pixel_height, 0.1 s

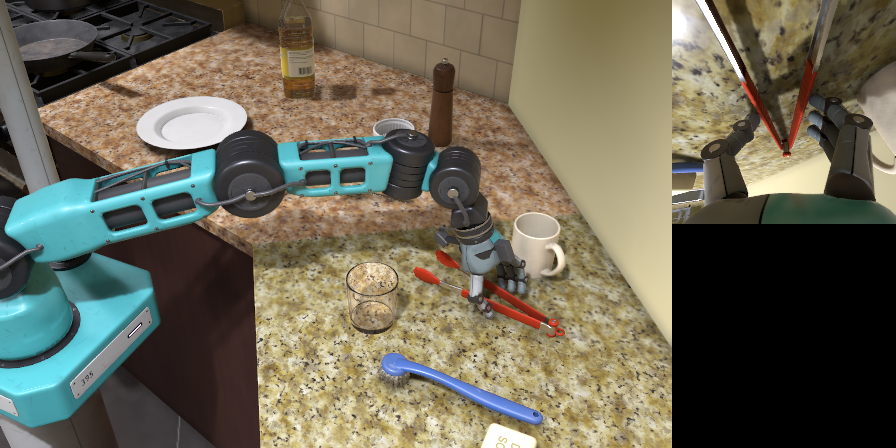R 240 787 853, 36 92 -14, 66 -14 74, 51, tips 0 -34 122, 19 32 123, 0 32 123, -19 32 123. Camera 808, -2 60 80, 100 3 0

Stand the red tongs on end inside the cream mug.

R499296021500500500495t500503500i500496500m500496500r500497500
